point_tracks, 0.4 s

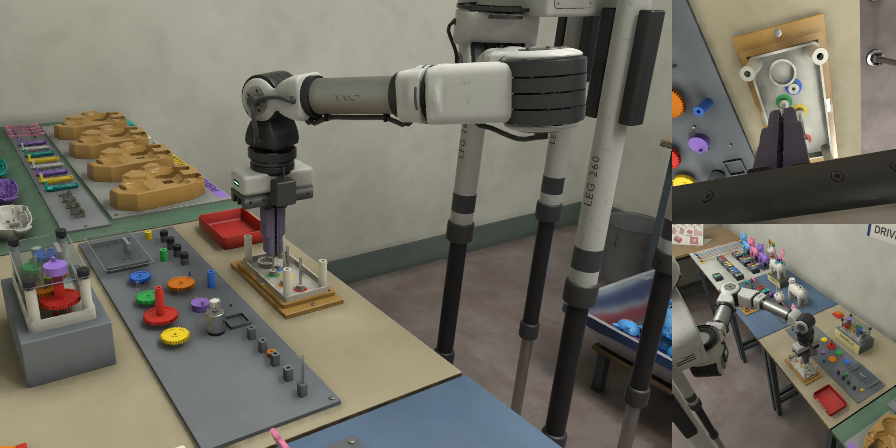R -95 31 981, -3 93 37, 85 -17 49, 2. Base. Camera 457, 3 -93 -38
0: (271.4, 167.4, 0.936)
1: (265.2, 245.1, 0.975)
2: (278.5, 242.4, 0.986)
base: (0.000, 0.000, 0.000)

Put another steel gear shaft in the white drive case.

0: (271.4, 168.1, 0.936)
1: (261.0, 246.6, 0.972)
2: (282.6, 242.1, 0.990)
